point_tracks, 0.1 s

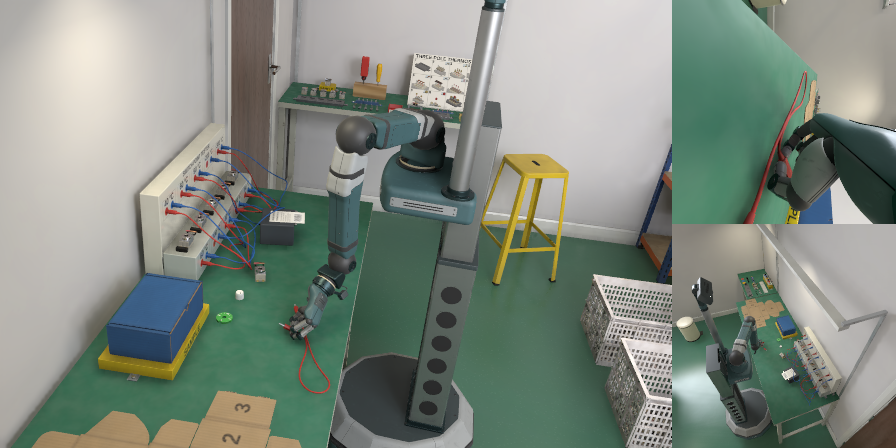R -126 283 1623, -78 58 23, 9 47 -88, 1, tips 19 34 106, 20 56 109, 7 45 63. Base. Camera 1824, 8 -88 -47
0: (322.7, 305.8, 1.596)
1: (287.0, 328.3, 1.633)
2: (287.2, 333.4, 1.614)
3: (0.019, 0.034, 0.106)
4: (0.020, 0.056, 0.109)
5: (0.007, 0.045, 0.063)
base: (0.000, 0.000, 0.000)

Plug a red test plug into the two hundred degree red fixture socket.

0: (324.4, 307.3, 1.602)
1: (286.8, 328.5, 1.632)
2: (287.3, 333.3, 1.615)
3: (0.019, 0.038, 0.103)
4: (0.020, 0.048, 0.105)
